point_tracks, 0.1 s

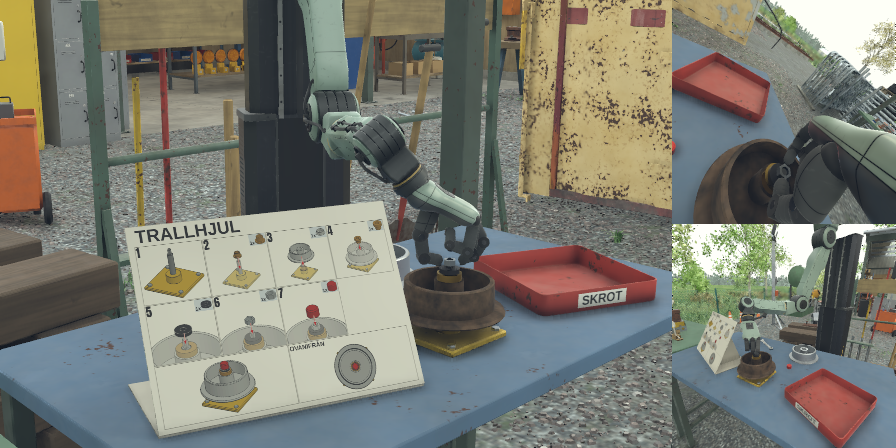R 200 75 1626, 3 97 26, 100 -3 2, 14, tips 23 33 129, 24 79 130, 8 54 78, -13 51 70. Base. Camera 614, 0 -97 -25
0: (450.2, 198.9, 1.595)
1: (440.3, 266.2, 1.626)
2: (459.7, 265.5, 1.626)
3: (0.023, 0.033, 0.129)
4: (0.024, 0.079, 0.130)
5: (0.008, 0.054, 0.078)
6: (-0.013, 0.051, 0.070)
base: (0.000, 0.000, 0.000)

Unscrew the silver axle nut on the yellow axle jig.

0: (449.0, 198.7, 1.597)
1: (439.9, 265.4, 1.630)
2: (458.7, 266.4, 1.621)
3: (0.022, 0.034, 0.128)
4: (0.023, 0.079, 0.130)
5: (0.008, 0.054, 0.085)
6: (-0.013, 0.049, 0.078)
